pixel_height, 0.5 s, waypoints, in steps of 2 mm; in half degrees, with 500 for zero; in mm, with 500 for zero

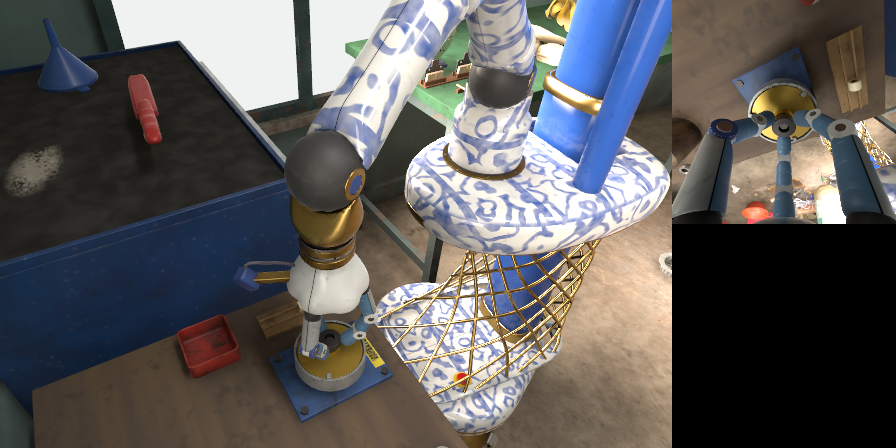R -9 495 372, 1 100 1, 43 -1 90, 25, tips 0 -21 147, 18 10 147, -18 10 147. Camera 1366, 0 64 77, 100 0 0

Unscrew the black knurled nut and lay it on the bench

R329336436499438500482t500511496i489494494m511494495
